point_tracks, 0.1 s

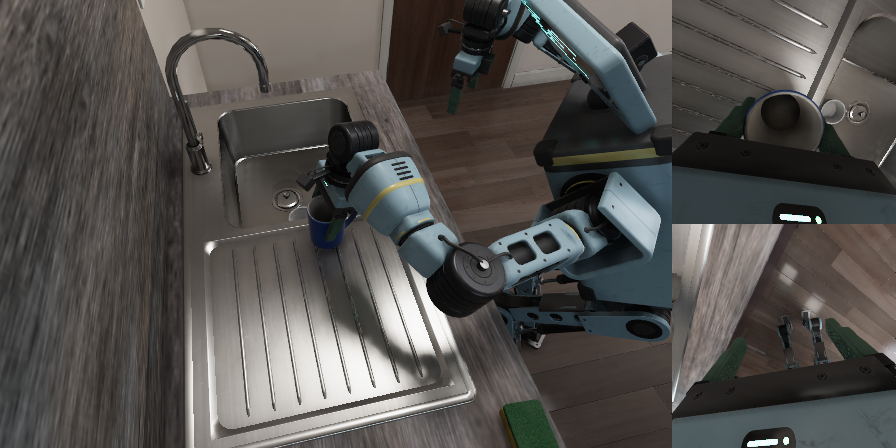R 302 -306 1058, 1 62 79, 54 -66 52, 110. L -28 -8 940, -28 68 68, -37 -73 57, 78. Camera 1714, 0 -62 -78
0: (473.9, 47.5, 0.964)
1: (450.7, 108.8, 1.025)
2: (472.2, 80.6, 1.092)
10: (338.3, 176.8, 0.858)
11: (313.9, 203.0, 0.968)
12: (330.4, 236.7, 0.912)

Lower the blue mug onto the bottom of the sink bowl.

0: (474.2, 47.3, 0.964)
1: (451.0, 108.6, 1.025)
2: (472.4, 80.5, 1.092)
10: (336.5, 152.3, 0.854)
11: (312.2, 184.0, 0.959)
12: (329.5, 212.6, 0.910)
